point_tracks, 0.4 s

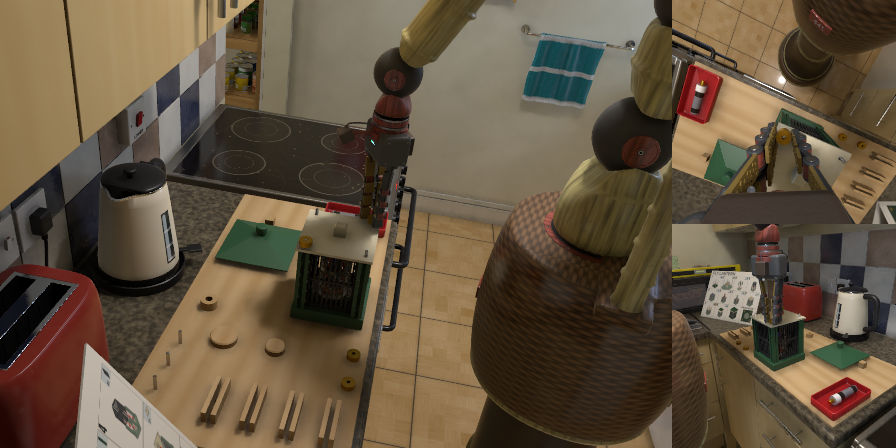R 74 -21 1213, -11 83 54, 30 55 -78, 22. Camera 1738, 11 -84 -54
0: (383.4, 155.9, 1.148)
1: (370.3, 206.4, 1.229)
2: (377.9, 218.1, 1.196)

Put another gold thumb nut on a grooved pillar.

0: (383.6, 156.1, 1.148)
1: (373.5, 204.9, 1.236)
2: (374.3, 220.5, 1.188)
